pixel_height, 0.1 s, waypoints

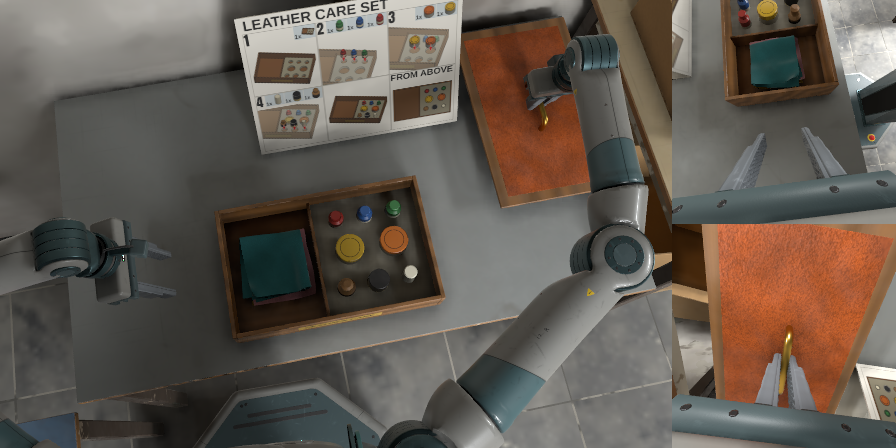R 422 1199 636, -4 98 20, -98 0 -19, 12. L -296 1143 260, 33 94 7, 20 0 -98, 60. Base. Camera 1264, 1 95 30, 100 -1 0

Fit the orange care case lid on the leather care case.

R537098078500499500489 L164273121 B500500500
